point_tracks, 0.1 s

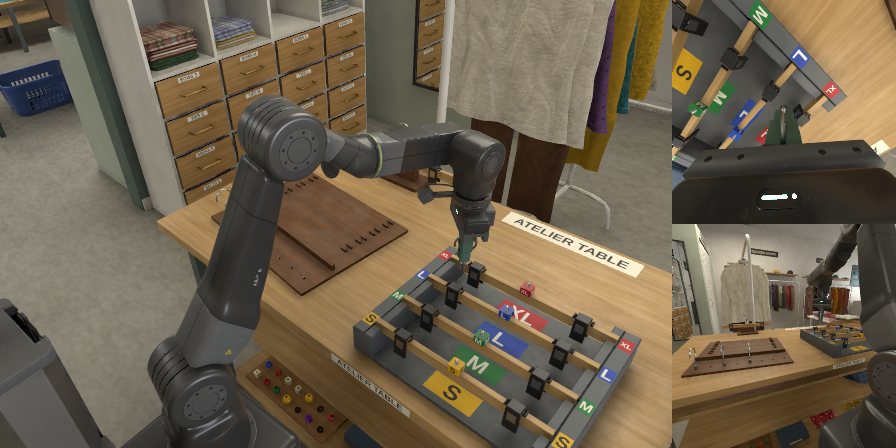R 258 60 1048, 4 80 60, -5 -60 80, 3. Base. Camera 834, -5 -80 -59
0: (469.8, 203.8, 0.977)
1: (464.4, 256.6, 1.039)
2: (461.5, 249.1, 1.058)
base: (0.000, 0.000, 0.000)

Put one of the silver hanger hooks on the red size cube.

0: (498.8, 204.6, 0.956)
1: (491.4, 257.8, 1.020)
2: (489.3, 251.2, 1.036)
